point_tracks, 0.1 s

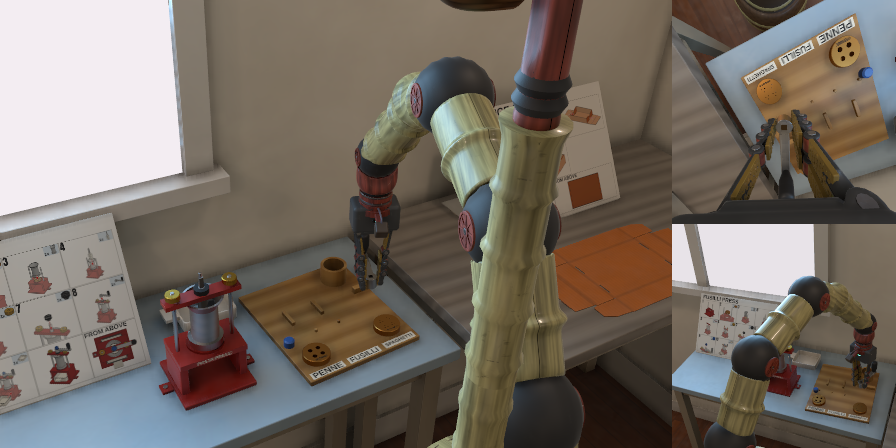R 71 105 1664, -2 83 55, -99 6 -14, 24. Camera 1118, 3 -83 -55
0: (372.8, 225.4, 1.598)
1: (380.5, 273.9, 1.667)
2: (359.2, 275.4, 1.661)

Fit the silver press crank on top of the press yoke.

0: (357.1, 213.9, 1.556)
1: (359.6, 265.8, 1.620)
2: (349.7, 264.3, 1.624)
